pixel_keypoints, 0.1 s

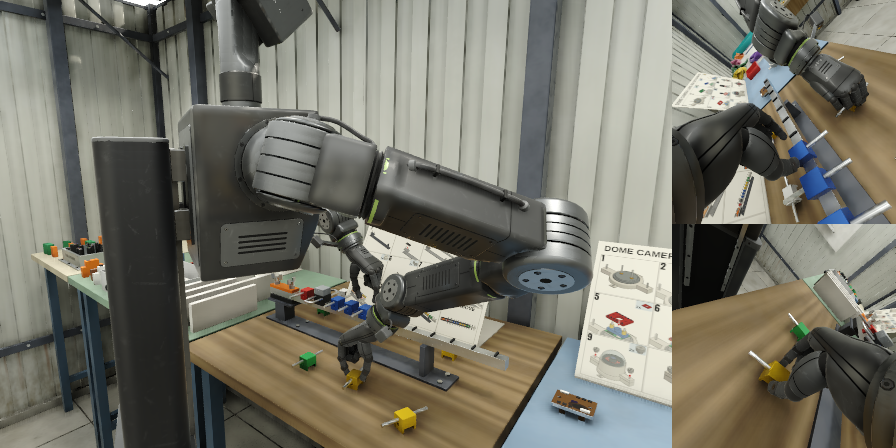R 37 298 781, 1 99 17, -86 -8 50, 12, tips 13 21 105, 12 55 106, 6 36 62, -8 34 55, -18 33 50. L 69 167 904, 3 98 18, -76 -10 65, 17, tips 12 -21 103, 12 -63 105, 5 -37 56, -9 -34 49, -19 -34 45. Base. Camera 454, -1 -99 -17

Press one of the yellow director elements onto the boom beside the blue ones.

R517636500521722504513718496t500504500i501495500m500500500r500500499l500500500 L528527499521599501536605496t500504501i500501500m500500505r500501505l501500503
